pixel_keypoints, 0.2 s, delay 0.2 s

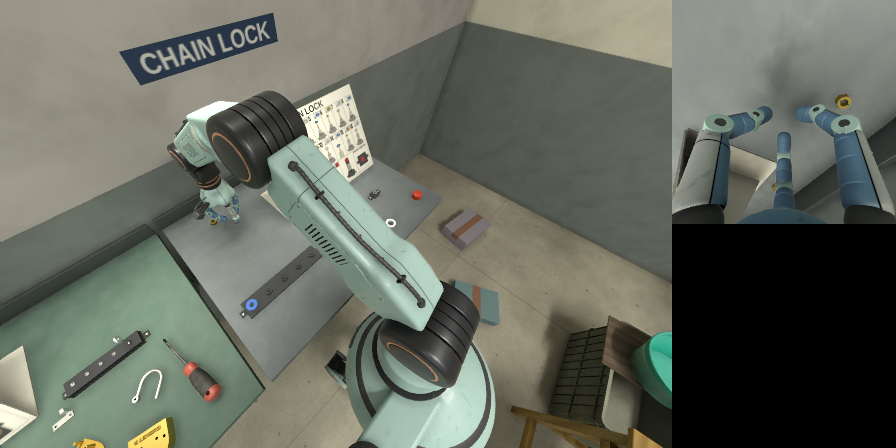R -344 -26 763, 2 58 81, -72 -55 42, 31, tips 0 -24 147, 20 12 147, -20 12 147. Base. Camera 672, 0 -58 -82

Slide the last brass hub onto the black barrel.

R358453540382494537371482536t500500500i500500500m500500500 B500500500
